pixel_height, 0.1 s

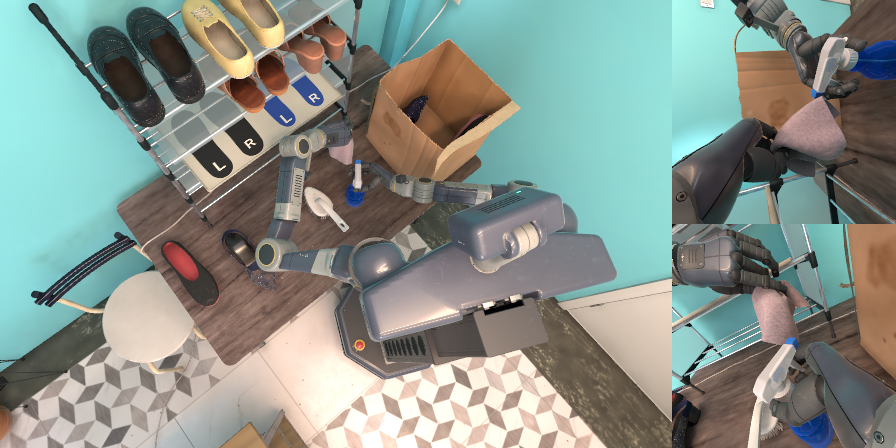R 126 1311 559, -85 47 -24, -27 1 96, 45, tips 15 21 124, 21 79 125, 4 82 125, -13 75 122, -28 78 109. L 63 1193 688, 5 66 75, -100 3 5, 0, tips 24 -63 113, 20 -83 128, 5 -41 122, -12 -67 122, -27 -69 109. Base. Camera 1467, 5 95 30, 100 -5 0

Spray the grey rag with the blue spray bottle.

R353183157501513500483t503519496i500491500m500496499r500500500l500499500 L334130293492489492500t496489492i500511500m501506496r500500500l500500500
